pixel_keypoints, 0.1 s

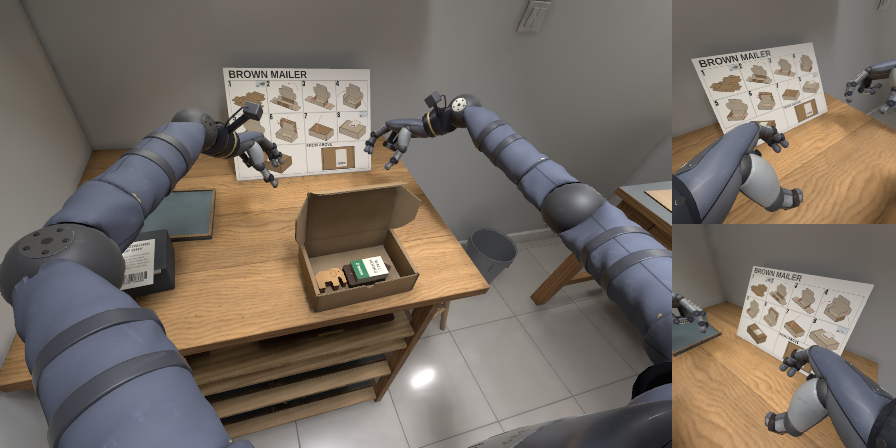R 111 -174 837, -56 76 33, -55 -64 53, 63, tips 15 8 124, 24 86 125, 6 85 125, -10 40 66, -21 39 60. L -139 -122 744, 46 60 65, 3 72 -69, 62, tips 15 -8 125, 24 -85 126, 6 -86 125, -10 -40 66, -21 -39 59. Base. Camera 1437, 11 -71 -70

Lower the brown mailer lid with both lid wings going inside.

R575337481556413481534384486t500500500i500500500m500500500r500500500l500500500 L405357476437439476441402483t500501500i500500500m500500500r500500500l500500500 B452500500
